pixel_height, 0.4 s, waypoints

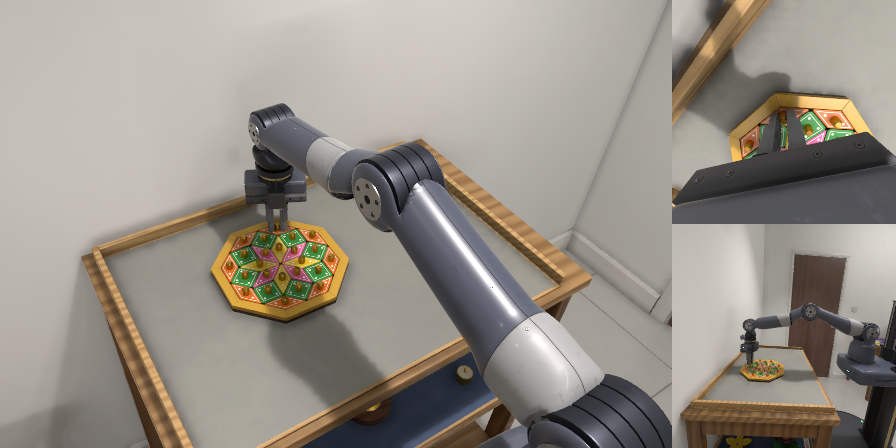R -82 794 866, 0 100 0, 99 0 12, 12. Base. Camera 831, 3 67 74, 100 -4 0

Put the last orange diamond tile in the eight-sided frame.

R276223037500500500515 B500500500
